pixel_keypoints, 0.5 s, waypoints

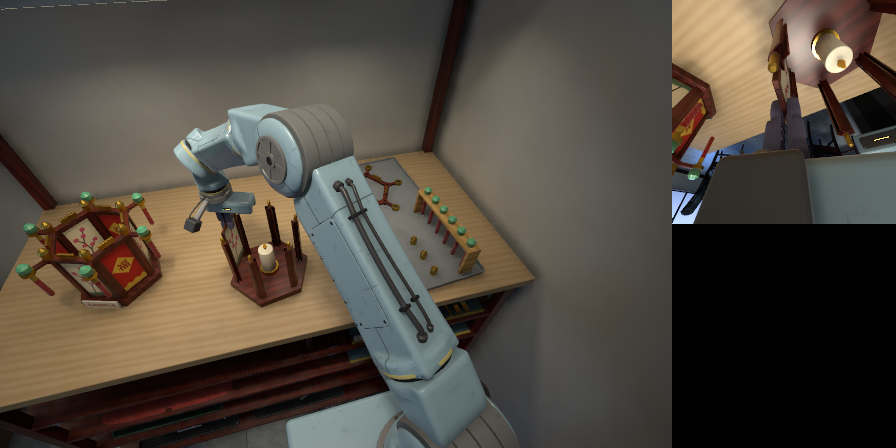R -261 -2 771, 0 69 72, 100 6 -6, 4. Base. Camera 747, 0 -69 -72

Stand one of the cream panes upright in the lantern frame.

R381455529390509526396510527 B500500500
